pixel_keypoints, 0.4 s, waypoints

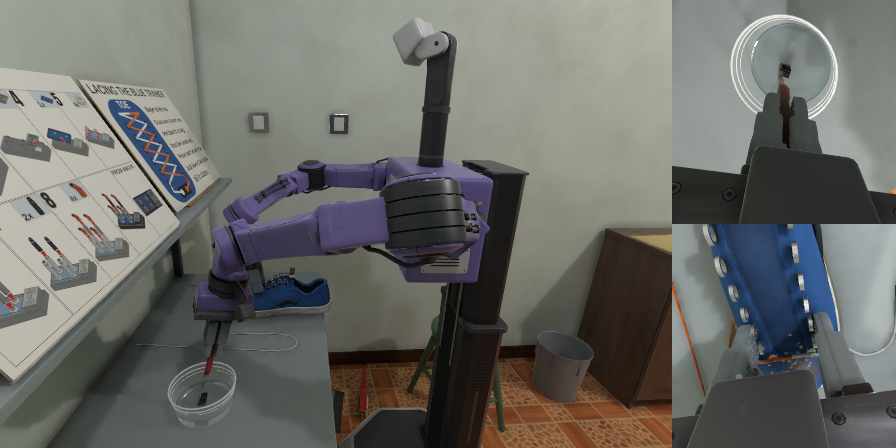R -220 169 1016, 15 93 32, 9 31 -95, 48. L -230 229 665, -28 92 26, 87 13 47, 9. Base. Camera 567, 2 -95 -31

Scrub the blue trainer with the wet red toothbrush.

R413531502423582497421596507 L385568478378655476367655482 B500500500
